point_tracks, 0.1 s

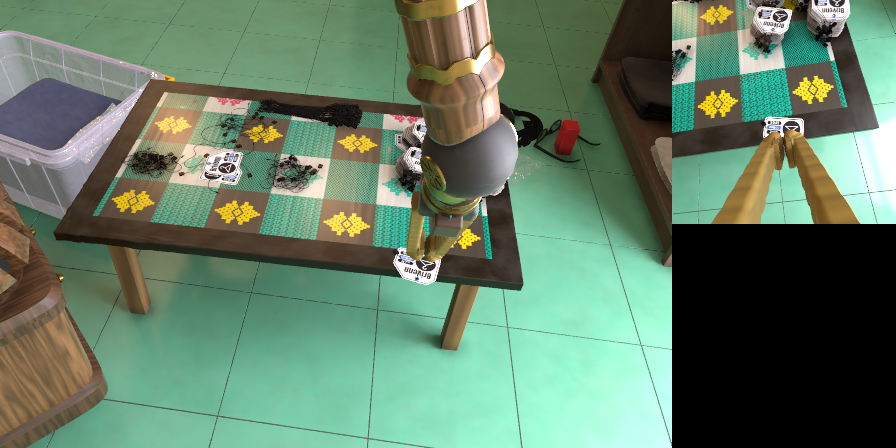R 137 33 889, 1 33 94, 99 11 -5, 1. Camera 737, 4 -70 -71
0: (436.8, 217.9, 0.775)
1: (417.8, 243.7, 0.889)
2: (431.3, 245.2, 0.888)

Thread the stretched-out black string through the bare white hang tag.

0: (436.8, 217.9, 0.775)
1: (416.5, 243.5, 0.889)
2: (432.6, 245.4, 0.888)
